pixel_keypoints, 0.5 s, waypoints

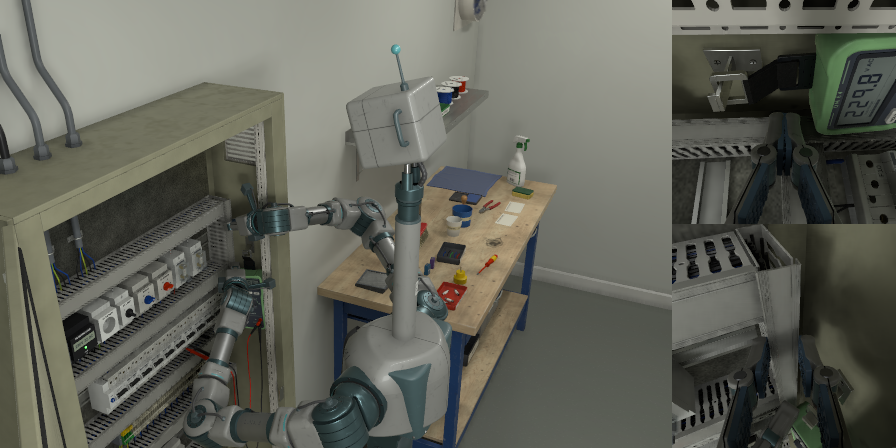R -289 1 1925, -63 4 77, 74 -28 62, 24. L -285 122 1973, -15 -37 92, -3 93 37, 0. Base. Camera 1427, -1 -90 -43

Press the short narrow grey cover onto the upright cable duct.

R418497502392501505398497498 L400590501399567501399557501 B500500500
